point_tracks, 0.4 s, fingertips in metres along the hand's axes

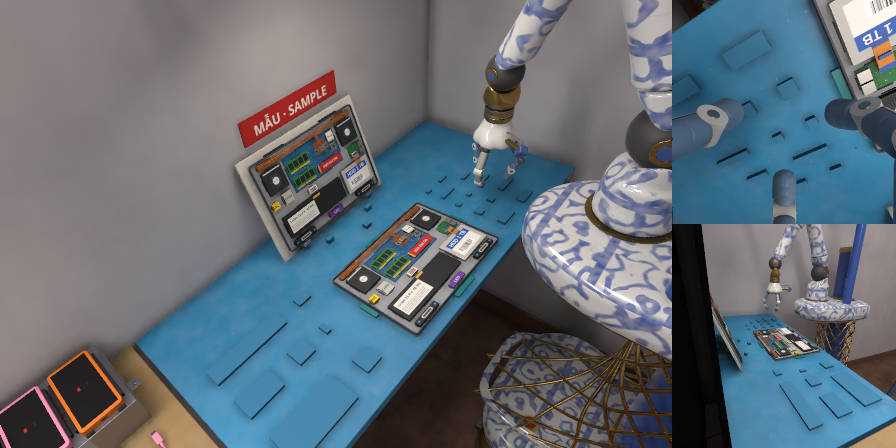R 363 -118 1037, 11 73 67, -97 -5 22, 61, tips 0 -39 147, 33 19 146, -33 19 146. Base. Camera 775, -12 -73 -67
0: (495.3, 128.5, 0.957)
1: (506.6, 173.6, 1.028)
2: (470.7, 172.7, 1.046)
3 thumb: (0.000, -0.039, 0.147)
4 index: (0.033, 0.019, 0.146)
5 middle: (-0.033, 0.019, 0.146)
base: (0.000, 0.000, 0.000)

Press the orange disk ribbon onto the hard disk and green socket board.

0: (495.9, 127.4, 0.957)
1: (507.4, 172.5, 1.028)
2: (471.5, 171.7, 1.046)
4 index: (0.033, 0.020, 0.146)
5 middle: (-0.033, 0.020, 0.146)
